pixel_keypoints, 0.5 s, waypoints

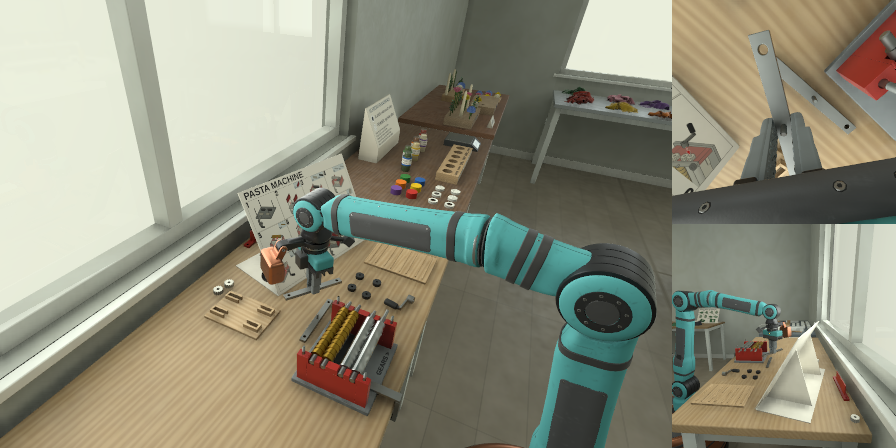R -58 158 986, -6 85 53, 48 49 -73, 15. Base. Camera 740, 6 -85 -53

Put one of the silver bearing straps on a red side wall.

R516524435513581436512589443
